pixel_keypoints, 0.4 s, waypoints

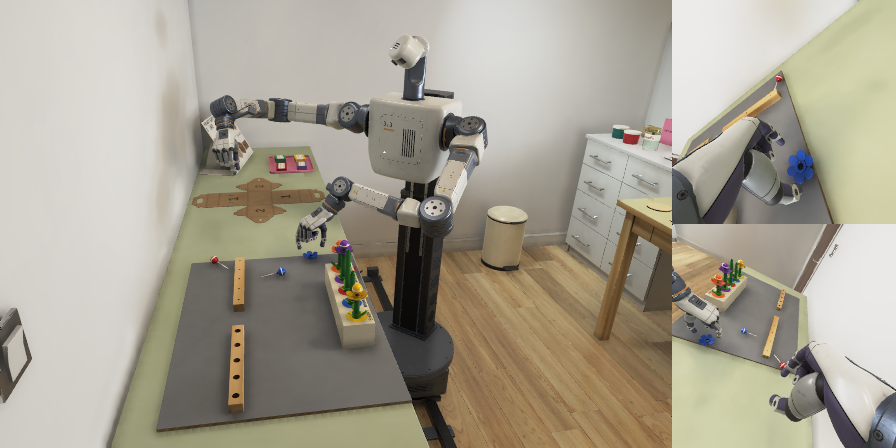R -346 -191 1713, 19 90 39, -4 41 -91, 17, tips 15 24 125, 15 70 125, 6 43 74, -10 40 66, -21 39 60. L -85 69 1666, -5 92 39, 95 -8 29, 42, tips 15 -7 124, 15 -86 125, 6 -44 74, -10 -40 66, -21 -39 60. Base. Camera 806, 1 -91 -41

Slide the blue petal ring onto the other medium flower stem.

R390366500401413503398420497t500500500i500500500m500500500r500500500l500500499 L475486504484533506464536504t500500500m500500500r500500499l500500500 B500500500
